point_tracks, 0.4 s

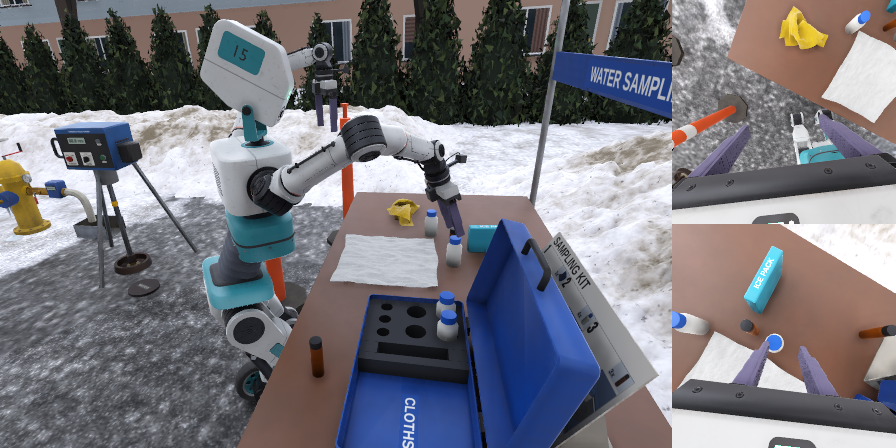R 360 12 1194, 39 81 44, 20 40 -90, 54. L -34 -376 1508, 5 91 42, 39 36 -85, 128. Base. Camera 667, -5 -91 -42
0: (443.0, 193.7, 1.141)
1: (448.2, 222.1, 1.228)
2: (459.7, 232.0, 1.161)
10: (324.1, 91.9, 1.458)
11: (333.6, 127.8, 1.445)
12: (319.2, 121.8, 1.570)
base: (0.000, 0.000, 0.000)

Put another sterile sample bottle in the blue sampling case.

0: (445.7, 195.2, 1.166)
1: (449.4, 223.0, 1.254)
2: (461.5, 232.7, 1.188)
10: (324.1, 91.9, 1.458)
11: (333.6, 127.8, 1.445)
12: (319.2, 121.9, 1.570)
